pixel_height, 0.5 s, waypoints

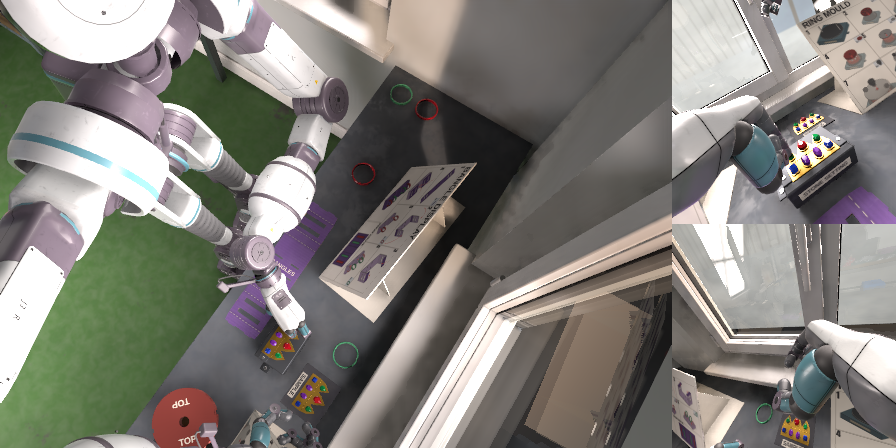R -81 1114 -85, 38 71 60, 85 0 -53, 12, tips 24 35 133, 26 81 135, 9 54 93. L -117 1353 105, 12 93 -34, -65 33 69, 0, tips 30 -54 100, 26 -59 153, 9 -54 93. Camera 1420, -1 96 28, 100 1 0

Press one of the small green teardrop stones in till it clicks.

R298418306500500500499t500500500i500500500m500500500 L285324079502500500500t501499500i499499501m500500500
